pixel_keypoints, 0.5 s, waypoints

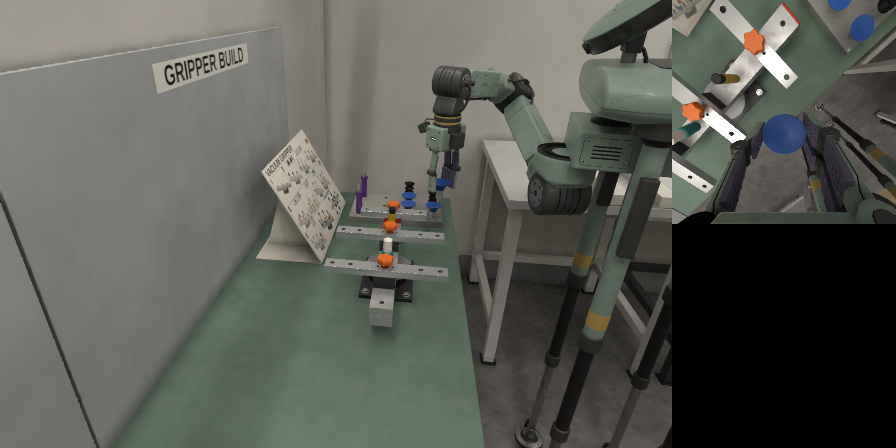R 266 -106 1109, 1 89 46, 82 -27 50, 47. Base. Camera 644, -1 -89 -45

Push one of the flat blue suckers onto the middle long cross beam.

R609393413594472418612463415 B500500500
